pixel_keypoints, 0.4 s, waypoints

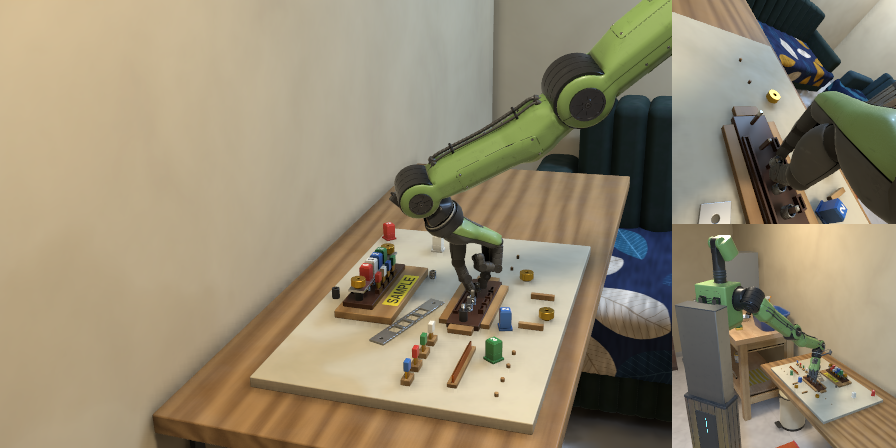R 242 101 1486, 12 93 34, 91 -24 33, 2, tips 16 33 125, 16 57 126, 6 44 68, -10 41 61. Base. Camera 1491, -5 -94 -34

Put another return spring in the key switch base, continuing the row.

R637495503636595503644592502t501505499i501495499m500500500r500500500 B500500500
